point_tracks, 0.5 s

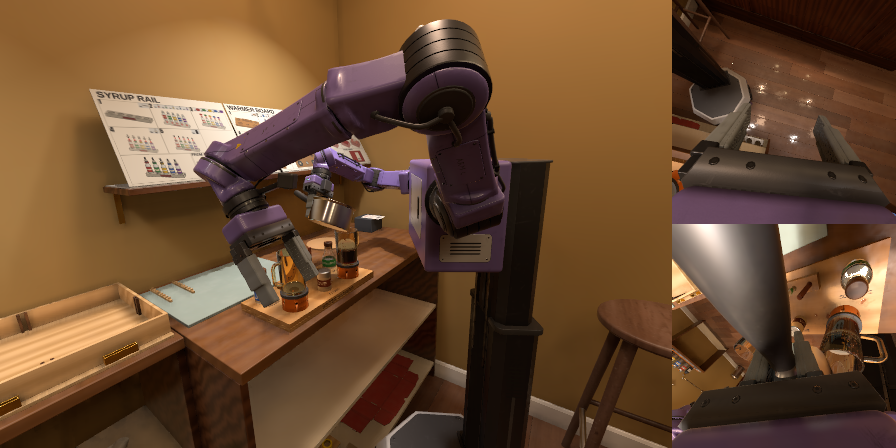R -71 -29 979, -15 96 -23, 68 27 68, 29. L -71 92 463, 51 85 -9, -51 22 -83, 88. Base. Camera 428, -4 -97 -23
0: (319.0, 180.1, 1.006)
1: (307.7, 212.0, 0.962)
2: (318.5, 216.3, 0.995)
10: (251.4, 216.1, 0.473)
11: (264.6, 297.1, 0.418)
12: (309.5, 269.9, 0.508)
base: (0.000, 0.000, 0.000)

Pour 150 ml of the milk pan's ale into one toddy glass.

0: (316.3, 179.1, 0.992)
1: (307.8, 212.9, 0.960)
2: (312.7, 214.6, 0.973)
10: (251.7, 215.9, 0.473)
11: (264.9, 297.0, 0.418)
12: (309.8, 269.8, 0.508)
